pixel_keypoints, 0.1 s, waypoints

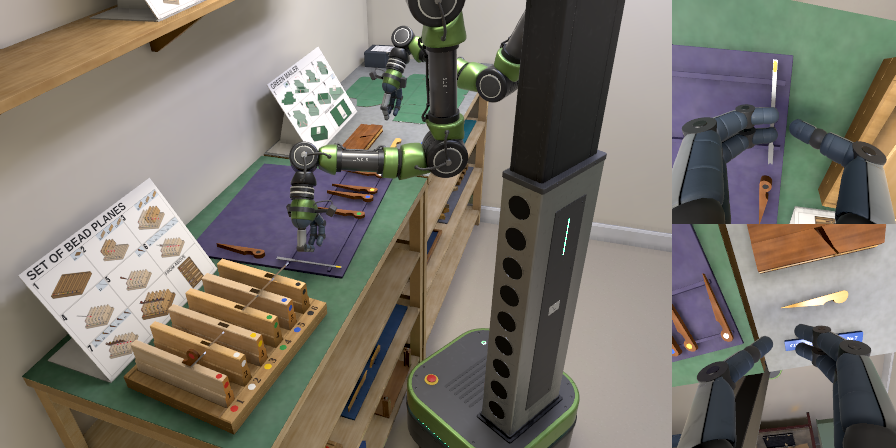R 179 -369 1967, -3 80 60, 48 -52 71, 24, tips 0 -21 145, 12 20 146, -12 20 146. L -56 63 1518, 20 82 53, -33 57 -76, 10, tips 0 14 129, 12 -13 130, -12 -13 130. Base. Camera 972, -8 -83 -55

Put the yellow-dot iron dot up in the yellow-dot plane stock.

R555283501548338499556329502t500500500i500500500m500499500 L477486513479548514484536518t500501501i500499501m500499501 B500500500
